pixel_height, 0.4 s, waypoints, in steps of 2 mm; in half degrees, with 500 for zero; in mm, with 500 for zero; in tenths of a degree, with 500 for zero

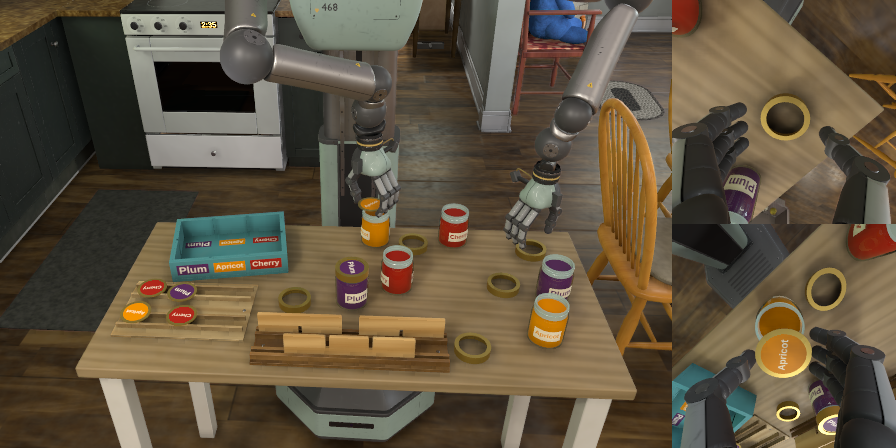R 73 776 1272, 4 100 -3, 78 -5 -62, 62, tips 0 -41 145, 23 37 147, 0 39 147, -23 37 147. L 459 845 1236, -4 100 -1, 89 4 46, 83, tips 0 51 145, 23 -50 146, 0 -50 147, -23 -50 147. Base. Camera 1703, -1 55 84, 100 2 0

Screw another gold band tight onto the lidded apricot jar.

R375206451500500498498t500501500i500501500m500499500r500500500 L531245411500500500484t500490500i500509500m500508500r500509500 B500500500
